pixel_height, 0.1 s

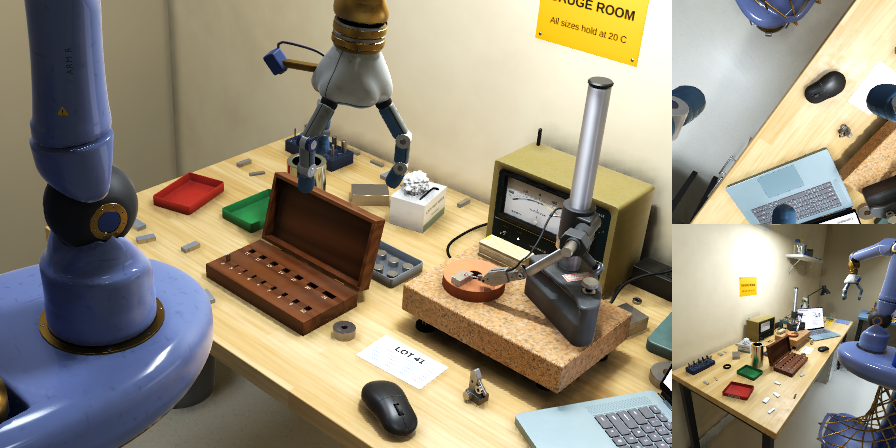R 21 501 1044, -9 100 -1, 63 7 77, 107, tips 0 -60 147, 54 31 147, -54 31 147. Base. Camera 942, 2 48 87, 100 -3 0

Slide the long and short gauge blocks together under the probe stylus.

R357172418491527496479t500510500i490494500m510494500 B500500500
